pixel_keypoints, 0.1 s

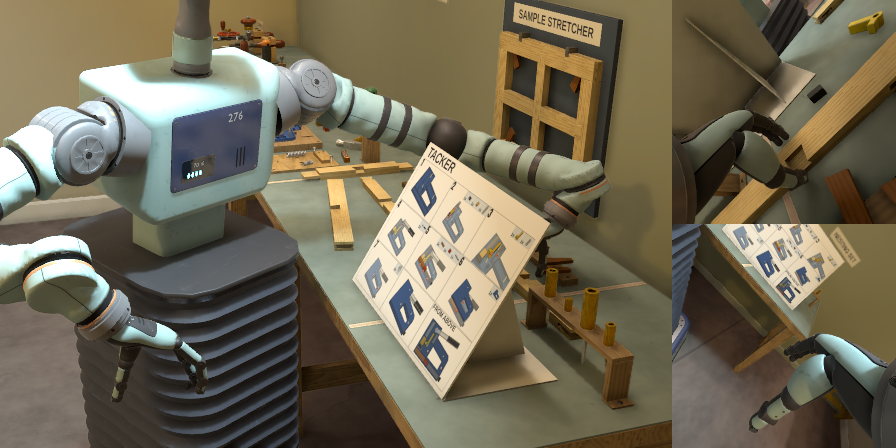R -222 205 1026, 0 93 37, 96 -11 26, 81, tips 13 -10 103, 18 89 104, 3 90 105. L 354 93 1540, 0 93 37, 96 -10 25, 47, tips 13 -11 105, 18 -70 106, 4 -71 105. Base. Camera 693, 0 -93 -37

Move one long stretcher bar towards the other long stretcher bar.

R314616500i500500500 L691496504702580505668588504t500503500i500498500m500500500 B500500500
